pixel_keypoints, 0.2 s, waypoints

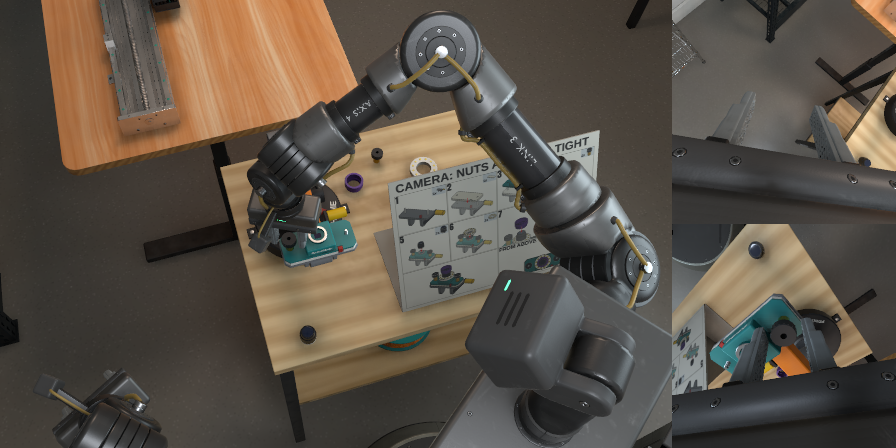R -82 25 1185, 0 48 88, -98 -15 9, 37. L -341 240 953, -47 -1 88, 69 -63 35, 60. Base. Camera 1308, 0 -48 -87

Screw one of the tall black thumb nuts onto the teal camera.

R447467500468514506436525495 L270789500 B500500500
